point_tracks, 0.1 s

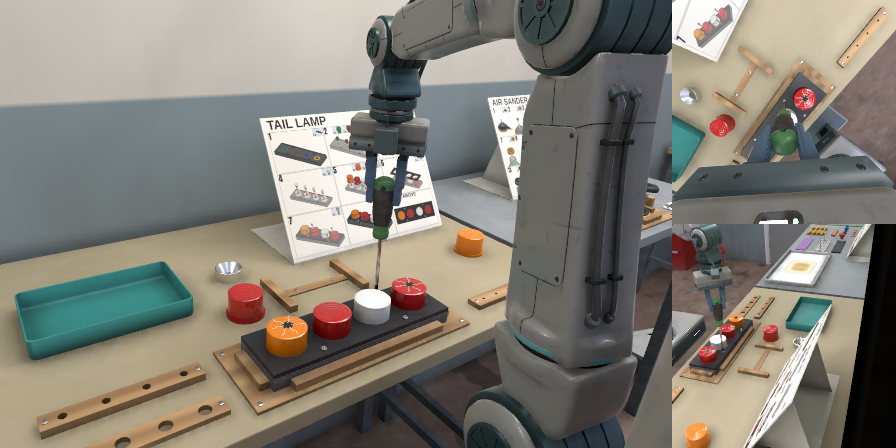R 74 -44 800, -5 91 40, 97 14 -19, 31. Base. Camera 1351, 6 -92 -40
0: (390.0, 117.3, 0.752)
1: (366.6, 192.3, 0.805)
2: (399.1, 196.5, 0.795)
base: (0.000, 0.000, 0.000)

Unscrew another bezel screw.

0: (390.0, 117.1, 0.753)
1: (377.3, 192.3, 0.808)
2: (387.7, 195.9, 0.795)
